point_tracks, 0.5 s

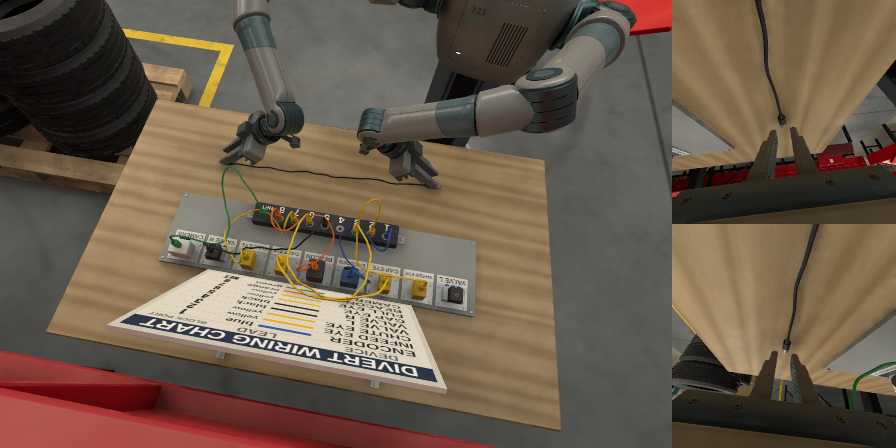R -302 -191 1025, -71 20 67, -13 91 -40, 24. L 263 -124 1008, 68 37 63, 12 -91 40, 24. Base. Camera 1773, 2 -40 -92
0: (250.4, 139.1, 0.944)
1: (228.1, 147.7, 1.033)
2: (224.2, 160.9, 1.016)
10: (406.9, 156.1, 0.932)
11: (431.6, 170.6, 1.017)
12: (431.2, 184.5, 0.999)
base: (0.000, 0.000, 0.000)

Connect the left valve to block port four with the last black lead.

0: (251.1, 140.3, 0.949)
1: (228.6, 148.7, 1.038)
2: (224.8, 161.9, 1.020)
10: (406.6, 157.2, 0.937)
11: (431.4, 171.4, 1.022)
12: (431.0, 185.2, 1.004)
